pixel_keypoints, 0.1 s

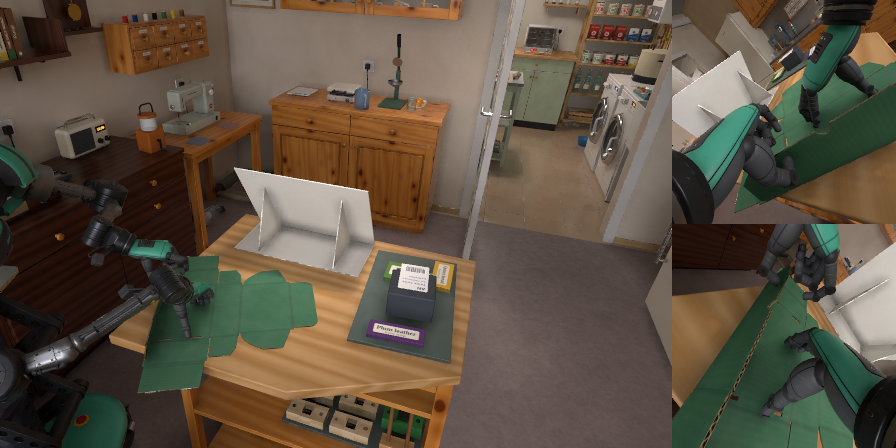R -363 238 1128, 7 85 53, -6 -52 85, 96, tips 15 -12 123, 21 106 124, 4 107 125, -13 107 122, -28 104 102. L -434 146 1193, 32 80 51, -94 35 4, 27, tips 16 -18 106, 16 -76 108, 6 -44 74, -10 -40 66, -21 -39 59. Base. Camera 791, 3 -87 -49

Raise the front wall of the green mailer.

R348595514354673515362628509t505512504i500500500m500504501r500500500 L327531507341586506355579507t500499499i500501500m500500500r500500500l501500500 B500500500
